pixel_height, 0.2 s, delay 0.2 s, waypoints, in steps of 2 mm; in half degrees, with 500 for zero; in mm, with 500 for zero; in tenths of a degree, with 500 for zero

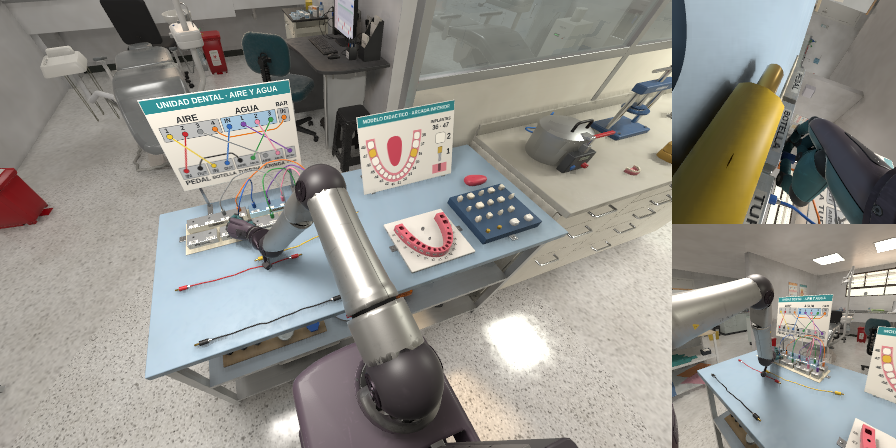R -342 747 635, -18 36 92, -98 -7 -17, 0, tips 15 38 104, 18 59 108, 7 45 63, -10 43 56, -22 42 51. Base. Camera 1605, 0 77 64, 100 0 0

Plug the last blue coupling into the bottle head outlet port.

R241221428498500498500t507524483i506474481m500499501r500500500l501499501 B500499500
